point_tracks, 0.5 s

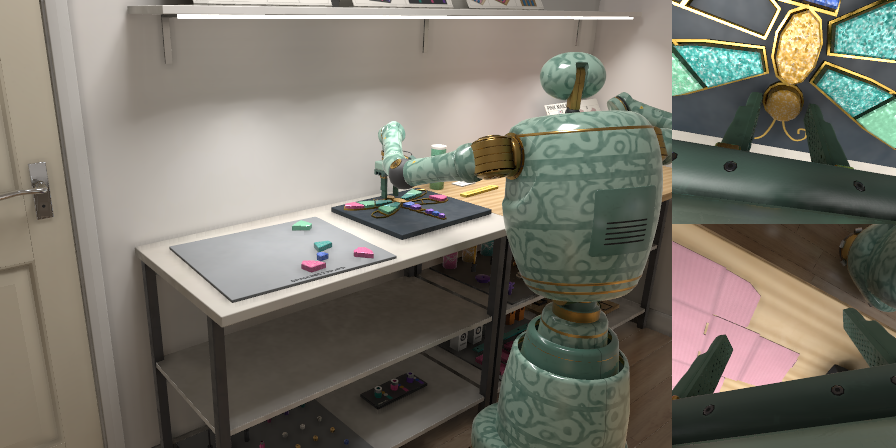R 939 -191 2067, -1 95 33, -22 32 -92, 110. L 190 -107 2133, 0 95 32, -79 20 -58, 43. Base. Camera 638, 0 -95 -32
0: (616.2, 131.9, 2.028)
1: (607.0, 162.7, 2.127)
2: (614.5, 171.5, 2.007)
10: (390.0, 159.1, 2.094)
11: (382.3, 194.2, 2.114)
12: (395.5, 191.1, 2.151)
base: (0.000, 0.000, 0.000)

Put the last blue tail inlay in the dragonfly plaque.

0: (616.3, 131.9, 2.028)
1: (607.0, 162.6, 2.127)
2: (614.6, 171.5, 2.007)
10: (384.8, 156.8, 2.040)
11: (377.0, 192.7, 2.060)
12: (390.6, 189.6, 2.097)
